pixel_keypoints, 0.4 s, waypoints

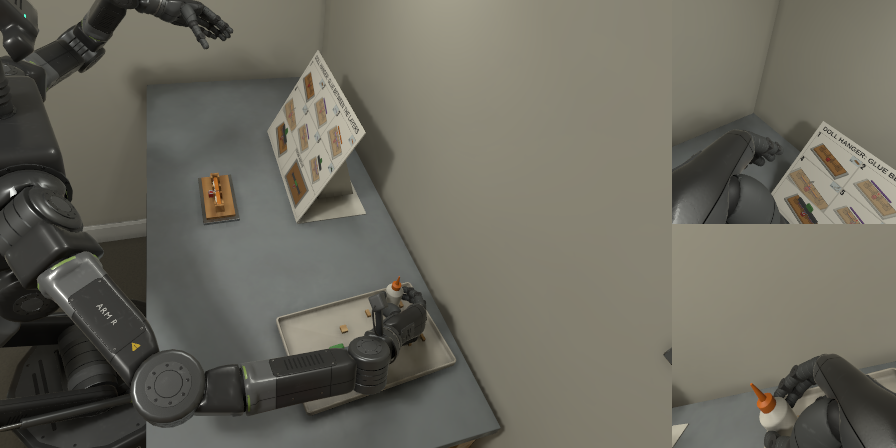R 123 148 913, -16 -34 93, 99 -3 16, 31, tips 15 23 124, 24 69 125, 6 69 125, -10 40 59, -21 40 53. L -301 -471 1110, 68 68 28, -30 61 -74, 96, tips 15 12 123, 21 -106 124, 4 -106 125, -13 -107 122, -28 -104 102. Base. Camera 818, 9 -70 -71

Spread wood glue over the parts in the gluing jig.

R575633489545594493563591491t501509498i500495498m500497499r500501498l500502497 L344163500 B500500500
